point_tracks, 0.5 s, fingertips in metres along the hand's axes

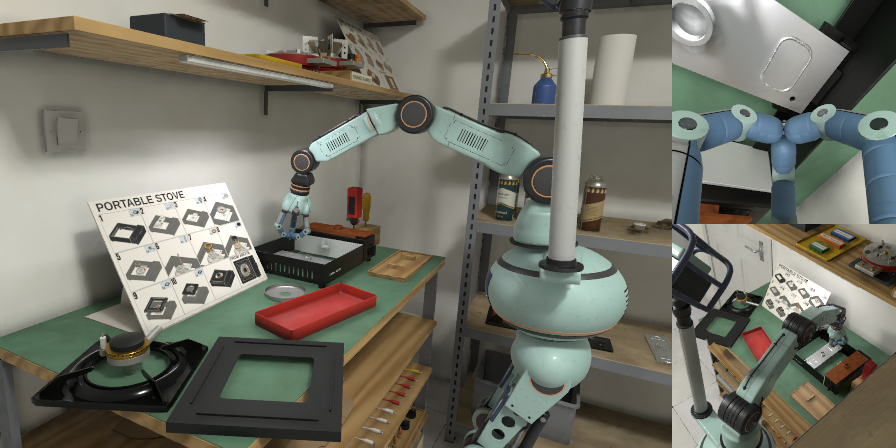R -144 43 1436, -21 93 31, -86 -33 39, 3, tips 0 -10 132, 8 5 132, -8 4 132. Base. Camera 443, 4 -98 -22
0: (296.5, 201.0, 1.398)
1: (292.5, 238.0, 1.431)
2: (286.4, 235.5, 1.440)
3 thumb: (0.000, -0.010, 0.132)
4 index: (0.008, 0.005, 0.132)
5 middle: (-0.008, 0.004, 0.132)
base: (0.000, 0.000, 0.000)

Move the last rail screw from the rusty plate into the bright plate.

0: (291.6, 211.0, 1.413)
1: (287.1, 247.2, 1.446)
2: (281.9, 245.0, 1.454)
3 thumb: (0.000, -0.007, 0.130)
4 index: (0.005, 0.002, 0.129)
5 middle: (-0.005, 0.003, 0.129)
